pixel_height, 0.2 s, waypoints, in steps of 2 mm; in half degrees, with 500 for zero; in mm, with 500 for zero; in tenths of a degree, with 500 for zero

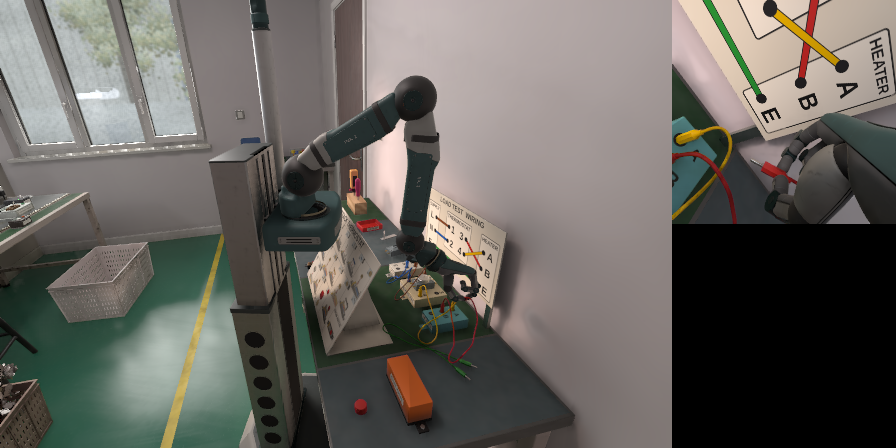R 342 565 720, 23 89 -38, 97 -20 14, 0, tips 18 34 106, 20 54 109, 6 45 62. Base. Camera 1491, -2 40 92, 100 4 0

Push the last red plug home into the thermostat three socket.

R460287466479470500500t500505496i500490493m500500500 B500500500
